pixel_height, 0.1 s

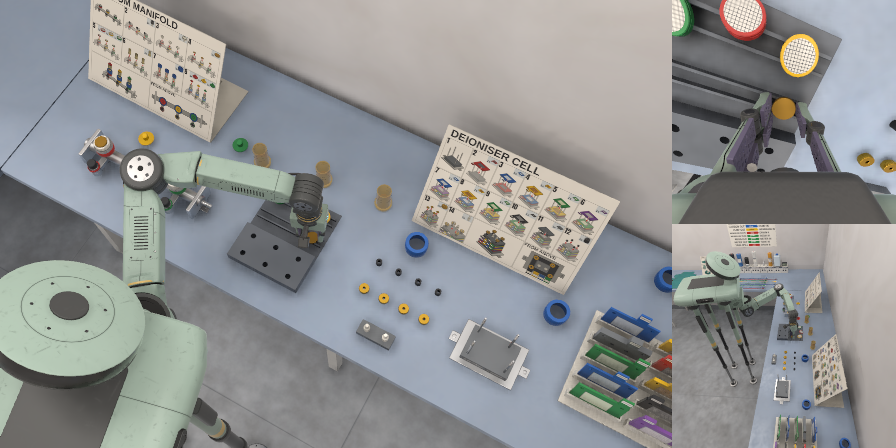R -95 1736 721, 0 100 0, 98 0 -17, 30. Base. Camera 1771, -2 92 40, 100 2 0

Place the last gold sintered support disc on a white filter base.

R311234038500500500496 B500500500
